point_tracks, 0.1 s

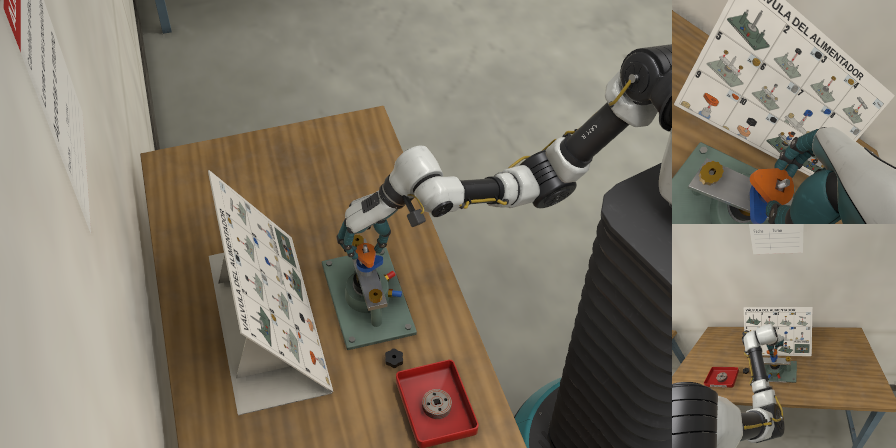R 61 52 1830, 5 68 73, -99 11 -3, 32, tips 14 24 124, 24 71 125, 7 71 125, -10 43 56, -22 41 51. Base. Camera 1562, -5 -67 -74
0: (363.7, 207.3, 1.742)
1: (378.0, 247.1, 1.831)
2: (352.3, 249.9, 1.829)
3: (0.014, 0.024, 0.124)
4: (0.024, 0.071, 0.125)
5: (0.007, 0.071, 0.125)
6: (-0.010, 0.043, 0.056)
7: (-0.022, 0.041, 0.051)
base: (0.000, 0.000, 0.000)

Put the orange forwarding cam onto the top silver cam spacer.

0: (364.0, 207.8, 1.743)
1: (375.0, 248.0, 1.831)
2: (356.0, 250.0, 1.830)
3: (0.015, 0.024, 0.124)
4: (0.024, 0.070, 0.125)
5: (0.007, 0.070, 0.125)
7: (-0.021, 0.041, 0.052)
